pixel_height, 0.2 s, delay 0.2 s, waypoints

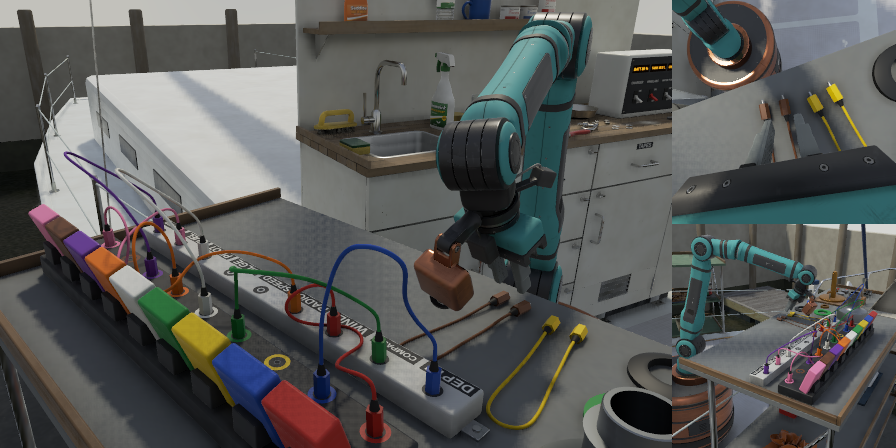R 253 367 712, 37 89 28, 60 0 -80, 29. Camera 436, 0 37 93, 100 0 0

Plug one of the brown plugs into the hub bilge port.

R512279066500501501500
